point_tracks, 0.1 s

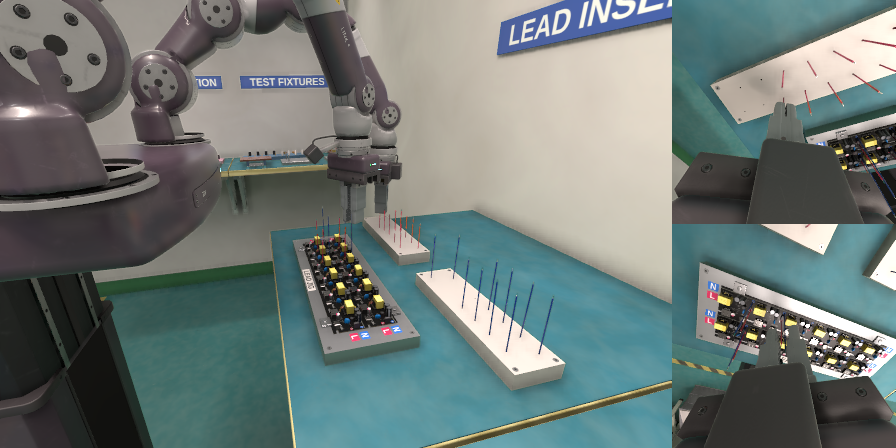R 35 -17 644, 2 94 35, 71 23 -66, 12. L 114 -41 810, 2 94 35, -32 34 -88, 0. Base. Camera 326, -2 -94 -35
0: (351.9, 154.2, 0.602)
1: (346.4, 212.8, 0.655)
2: (358.4, 216.1, 0.633)
10: (381.4, 159.4, 0.768)
11: (379.2, 208.2, 0.801)
12: (380.8, 205.8, 0.819)
base: (0.000, 0.000, 0.000)

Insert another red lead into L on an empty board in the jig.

0: (352.2, 143.3, 0.595)
1: (346.6, 203.4, 0.648)
2: (358.7, 206.5, 0.626)
10: (381.6, 151.9, 0.762)
11: (379.4, 201.3, 0.796)
12: (381.0, 199.1, 0.814)
